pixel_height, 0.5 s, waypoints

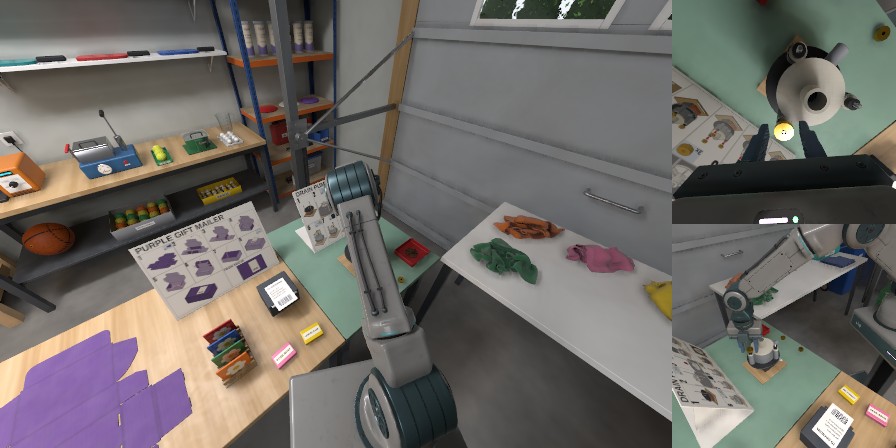R 72 669 683, 0 100 0, -11 0 -99, 42. Base. Camera 822, 0 68 73, 100 0 0

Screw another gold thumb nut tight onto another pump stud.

R357229192501458499500 B500500500
